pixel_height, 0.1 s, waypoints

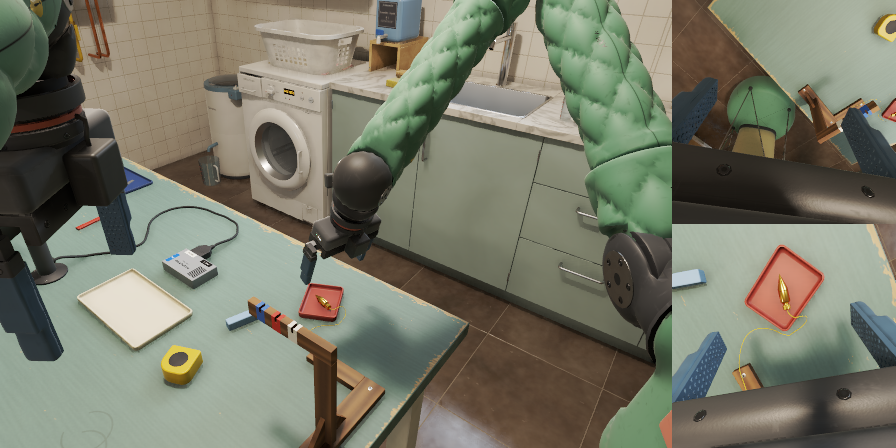R -2 498 672, -20 94 28, 81 0 59, 110. L -190 223 275, 0 100 0, 3 0 100, 110. Camera 622, 0 52 85, 100 0 0

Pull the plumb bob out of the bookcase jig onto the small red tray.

R333263126499500500500 L086282399500500500500
